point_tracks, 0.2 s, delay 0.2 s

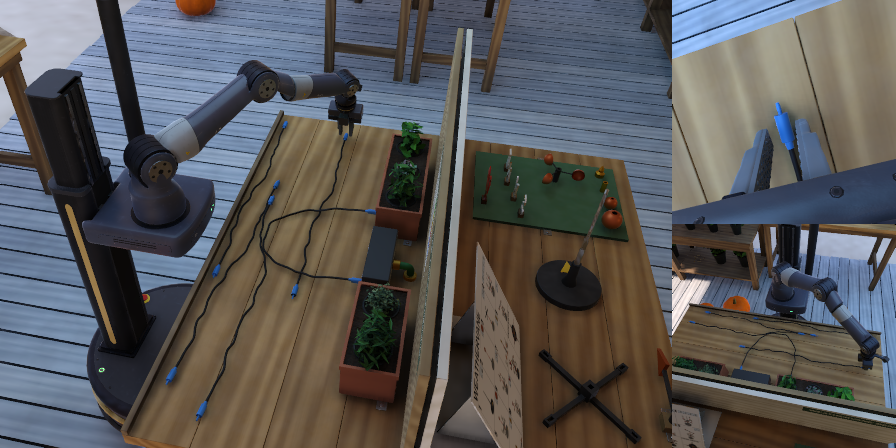R 34 -318 2132, 1 55 83, 98 16 -12, 24. Base. Camera 1222, 3 -74 -67
0: (344.8, 105.7, 2.032)
1: (338.5, 129.6, 2.135)
2: (351.2, 131.4, 2.129)
base: (0.000, 0.000, 0.000)

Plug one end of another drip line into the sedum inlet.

0: (344.5, 111.1, 2.047)
1: (338.3, 134.5, 2.150)
2: (350.9, 136.3, 2.145)
